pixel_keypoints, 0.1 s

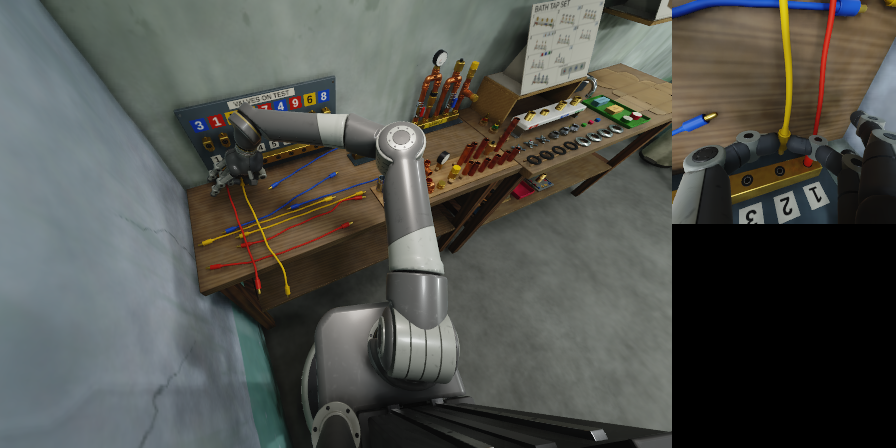R -339 -148 857, -40 42 82, -85 15 -50, 7, tips 0 -17 158, 30 95 176, 0 13 159, -30 95 176. Base. Camera 692, 0 -56 -83

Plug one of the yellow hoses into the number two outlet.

R407401519406432514402432520t500514492i500500500m500481489r500500500 B500500500
